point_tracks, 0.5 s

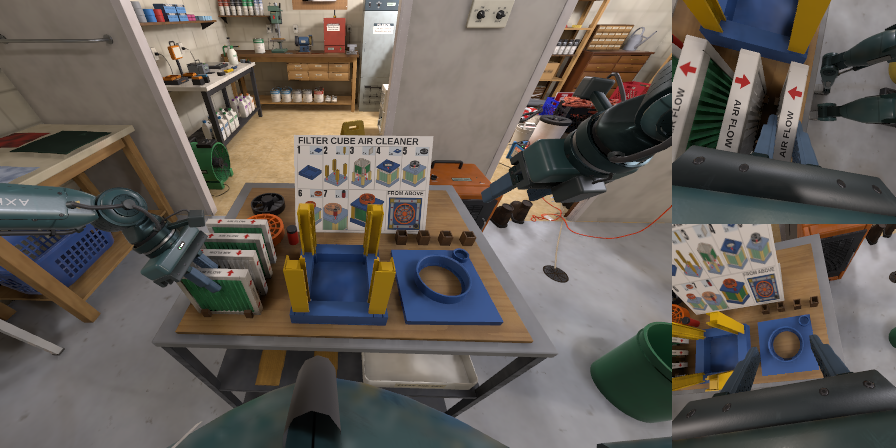R 292 -50 392, -3 26 96, 100 -4 4, 70. L -250 119 496, 46 68 57, -3 66 -75, 20. Base. Head -4 41. Camera 549, 0 -75 -66
0: (588.5, 152.9, 0.277)
1: (485.4, 193.9, 0.391)
2: (538.1, 191.9, 0.394)
10: (165.0, 243.9, 0.427)
11: (211.2, 288.1, 0.481)
12: (219.0, 272.1, 0.511)
base: (0.000, 0.000, 0.000)
head: (-0.067, 0.720)

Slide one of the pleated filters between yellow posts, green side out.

0: (588.5, 153.0, 0.277)
1: (485.4, 193.9, 0.391)
2: (538.1, 191.9, 0.394)
10: (158.2, 233.7, 0.410)
11: (207.2, 280.1, 0.465)
12: (214.9, 265.2, 0.493)
